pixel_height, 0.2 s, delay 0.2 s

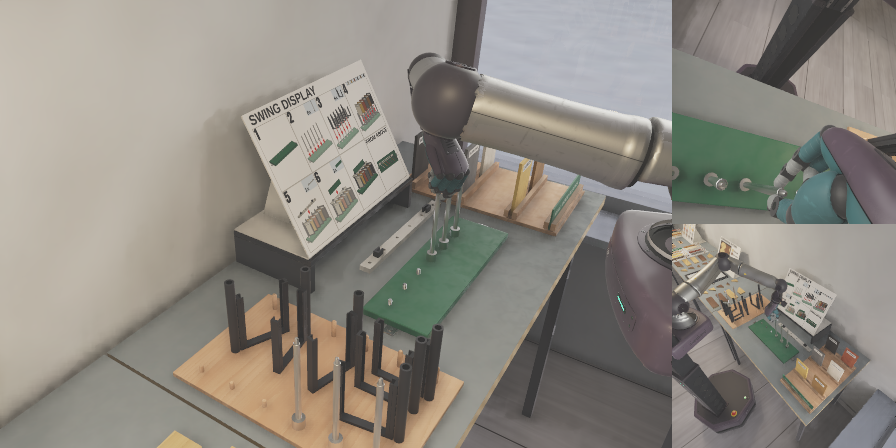R 215 599 1087, -17 95 25, 56 30 -77, 1, tips 15 35 124, 17 57 125, 6 45 63, -10 43 56, -22 42 51. Base. Camera 773, 1 53 85, 100 -1 0

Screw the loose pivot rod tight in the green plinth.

R439191174500500500513t500491500i500510500m500499503r500499503l500499503 B500500500
